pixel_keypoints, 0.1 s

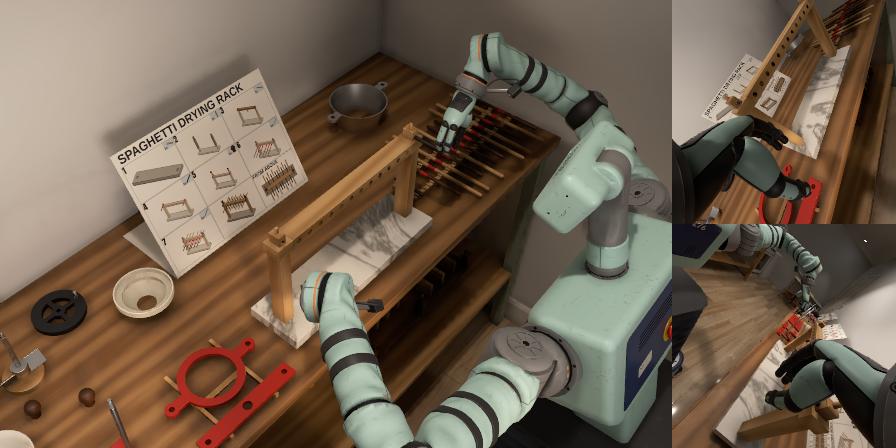R 238 -159 1539, -8 75 66, -65 46 -60, 20, tips 12 23 105, 17 55 105, 4 55 105. L -30 163 1296, 0 70 72, 33 68 -66, 56, tips 12 -5 104, 18 -74 105, 4 -74 106. Base. Camera 1250, 1 -70 -72

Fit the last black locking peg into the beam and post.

R622309500617377502605390499t500500500i500500500m500501500 L481571500t500500500i500500500m500499500 B500500500
